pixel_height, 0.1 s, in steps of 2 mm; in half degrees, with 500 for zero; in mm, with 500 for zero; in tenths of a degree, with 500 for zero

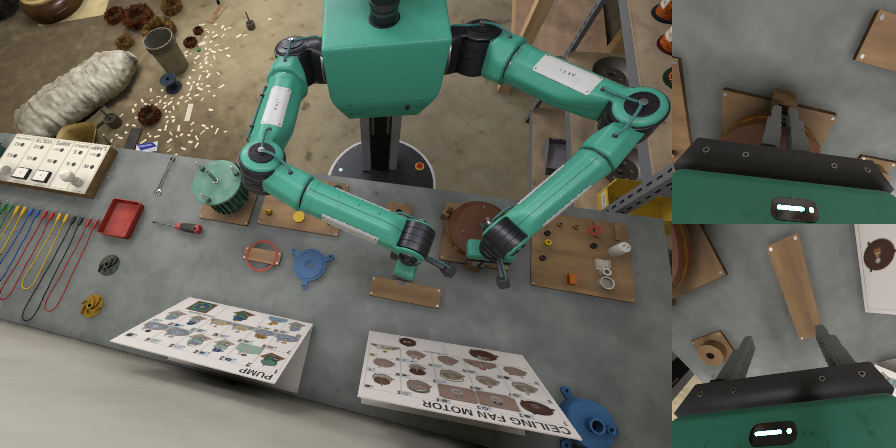R 89 877 230, 0 100 0, -38 0 -93, 80. L 301 956 258, 1 100 0, -99 1 15, 8. Base. Camera 1810, -11 92 38, 99 12 0

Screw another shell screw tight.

R406266467 L477261427500554500497
